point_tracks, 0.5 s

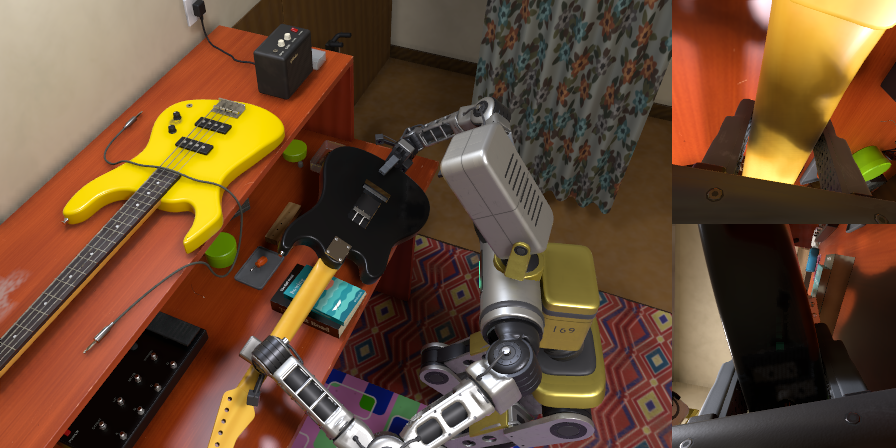R 124 -135 1836, -55 57 -61, -34 51 79, 45. L -162 314 1462, -18 28 94, -83 -56 1, 45. Base. Camera 1368, -3 -68 -73
0: (400.0, 153.6, 1.909)
1: (383.7, 168.4, 1.811)
2: (374.6, 181.6, 1.862)
10: (266.8, 358.3, 1.349)
11: (250.5, 354.7, 1.463)
12: (274.6, 371.0, 1.462)
base: (0.000, 0.000, 0.000)

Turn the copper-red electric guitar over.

0: (407.9, 159.3, 1.910)
1: (387.4, 175.6, 1.822)
2: (385.1, 189.1, 1.863)
10: (263.8, 358.8, 1.357)
11: (262.7, 365.4, 1.472)
12: (284.0, 376.2, 1.458)
